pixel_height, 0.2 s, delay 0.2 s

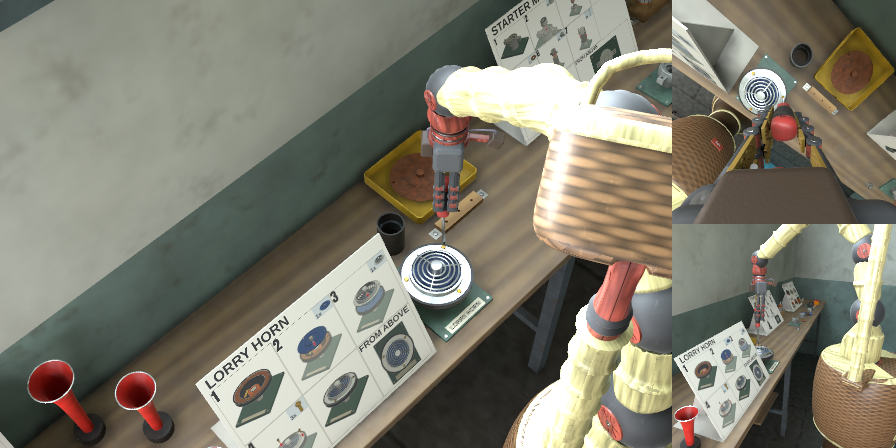R 112 1296 972, 0 100 1, 9 -1 100, 30. Base. Camera 1552, -6 82 58, 100 7 0

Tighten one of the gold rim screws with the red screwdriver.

R445196250500500500470 B500500500
